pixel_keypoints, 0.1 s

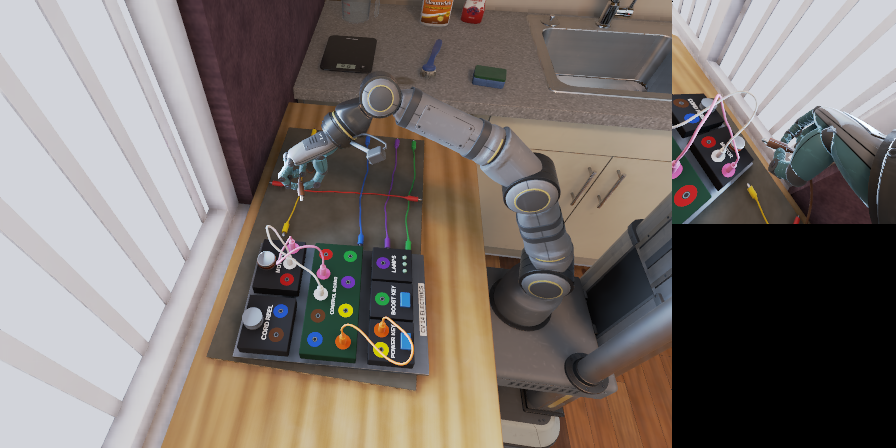R -67 -63 715, -20 71 67, -96 1 -30, 2, tips 15 28 90, 15 47 92, 5 37 53. Base. Camera 1623, -1 -61 -79

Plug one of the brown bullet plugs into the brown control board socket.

R480381427470459451460459450t501505498i501495497m500500500
